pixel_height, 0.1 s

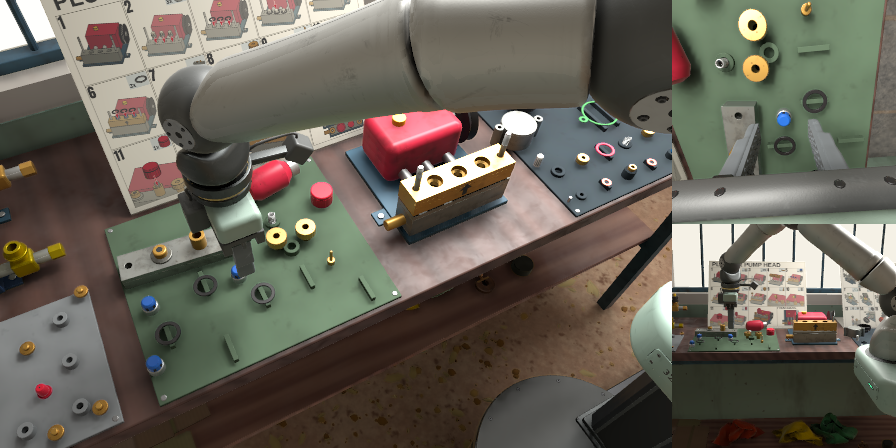R -113 555 373, 0 100 0, 45 0 -89, 48. Camera 621, 1 80 60, 100 -1 0

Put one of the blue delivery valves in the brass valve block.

R232251062500500501500
